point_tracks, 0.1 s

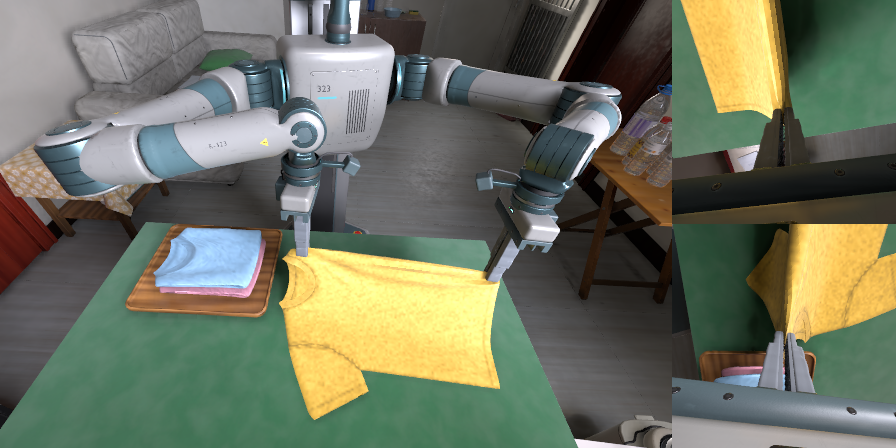R -69 51 629, -6 79 61, -11 60 -79, 4. L 315 98 608, -6 79 61, 12 -60 79, 4. Camera 1372, 5 -72 -69
0: (301.2, 199.0, 0.556)
1: (302.8, 243.6, 0.639)
2: (300.5, 251.3, 0.620)
10: (517.3, 225.0, 0.535)
11: (490.0, 267.8, 0.617)
12: (493.4, 276.3, 0.599)

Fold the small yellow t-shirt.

0: (300.9, 180.6, 0.530)
1: (302.1, 231.3, 0.609)
2: (300.1, 237.9, 0.592)
10: (526.4, 204.0, 0.515)
11: (497.9, 253.2, 0.593)
12: (501.6, 260.1, 0.577)
